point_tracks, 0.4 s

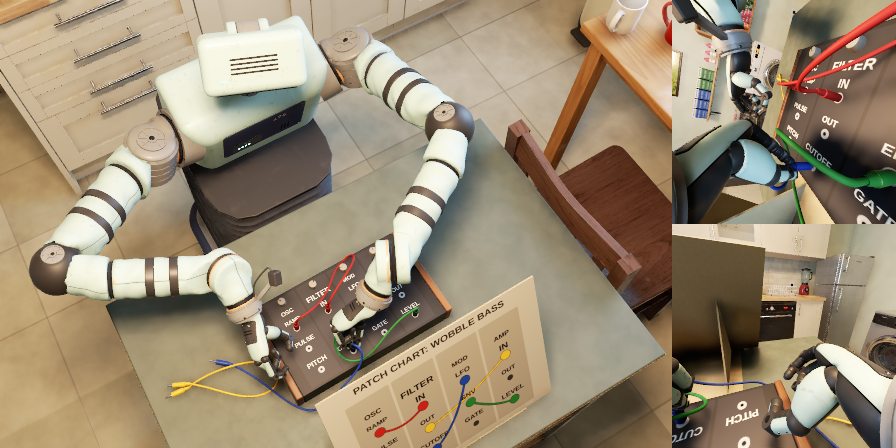R -82 249 1349, 68 47 56, -17 85 -50, 16, tips 14 19 90, 14 59 91, 6 36 62. L 32 222 1371, 17 75 64, 93 -33 15, 0, tips 10 -34 105, 14 -48 106, 5 -37 55. Base. Camera 1414, -2 -45 -89
0: (240.1, 334.1, 1.282)
1: (291.7, 350.3, 1.358)
2: (287.7, 368.7, 1.340)
3: (0.014, 0.019, 0.090)
4: (0.014, 0.059, 0.091)
5: (0.006, 0.036, 0.062)
10: (341.8, 298.4, 1.294)
11: (357.2, 340.9, 1.373)
12: (347.2, 344.7, 1.370)
13: (0.010, -0.034, 0.105)
14: (0.014, -0.048, 0.106)
15: (0.005, -0.037, 0.055)
base: (0.000, 0.000, 0.000)

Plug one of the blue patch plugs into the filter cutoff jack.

0: (240.4, 334.7, 1.282)
1: (291.9, 350.9, 1.358)
2: (288.0, 369.2, 1.340)
3: (0.014, 0.020, 0.090)
4: (0.014, 0.058, 0.092)
10: (342.1, 301.0, 1.304)
11: (357.5, 342.8, 1.382)
12: (347.5, 346.7, 1.379)
13: (0.013, -0.043, 0.102)
14: (0.015, -0.038, 0.103)
15: (0.005, -0.037, 0.054)
